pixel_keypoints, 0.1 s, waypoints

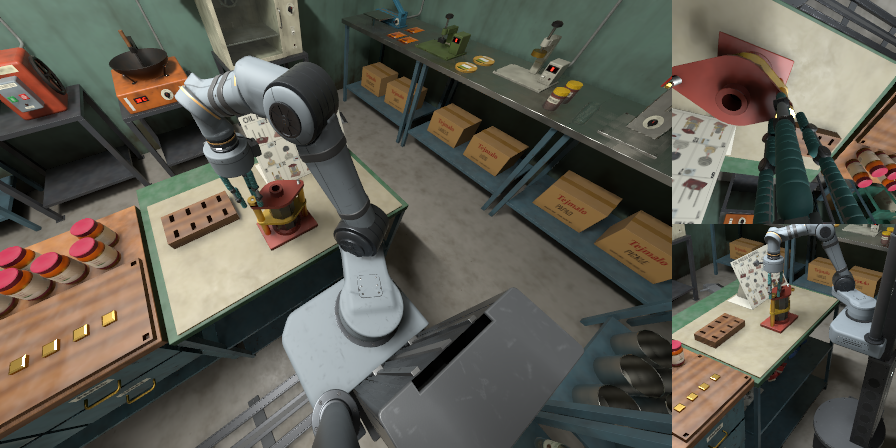R -255 -74 682, 0 55 83, 10 83 -55, 40. Base. Camera 748, 0 -55 -83

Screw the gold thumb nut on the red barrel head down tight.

R401418500417449504415476496 B500500500
